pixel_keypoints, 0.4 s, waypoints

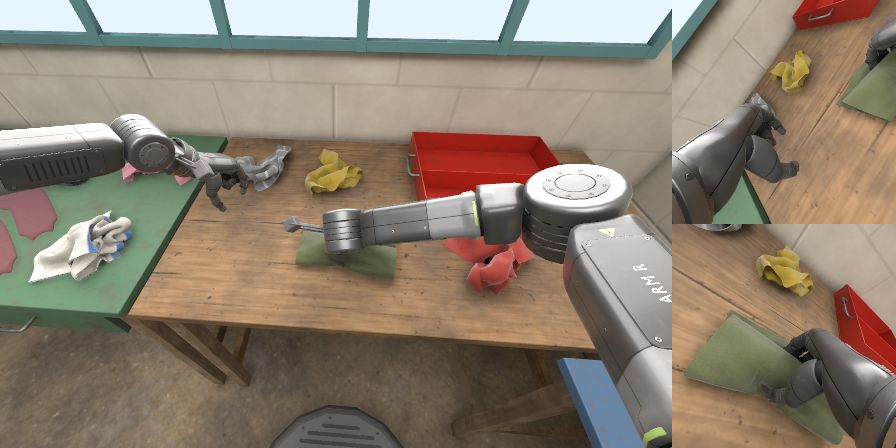R 20 61 687, 0 66 75, 20 -74 64, 43, tips 16 9 125, 20 67 125, 4 66 125, -13 65 123, -27 64 109. L -237 -60 639, 0 66 75, -51 65 -56, 31, tips 15 -15 124, 15 -79 125, 6 -43 75, -10 -40 66, -22 -39 60. Base. Head 4 46. Camera 1374, 0 -66 -75

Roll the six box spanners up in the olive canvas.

R508487500505548507508525493t500527496i500484496m500489497r501494498l500495500 L379393500387471497405449503t500500500i500500500m500500500r500500500l500500499 B500500500 E500500
